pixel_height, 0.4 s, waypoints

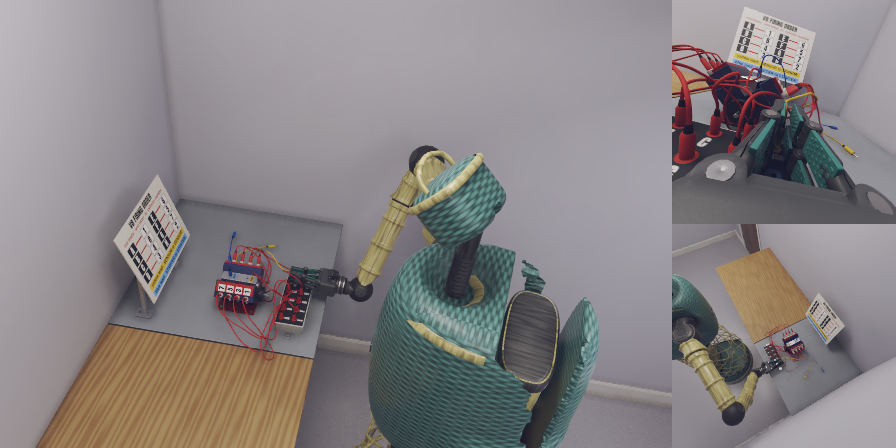R -23 1455 1434, -99 -7 14, 14 0 99, 9. Base. Camera 1534, 5 65 76, 100 -8 0

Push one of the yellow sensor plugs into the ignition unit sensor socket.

R293275073498500489491 B500500500
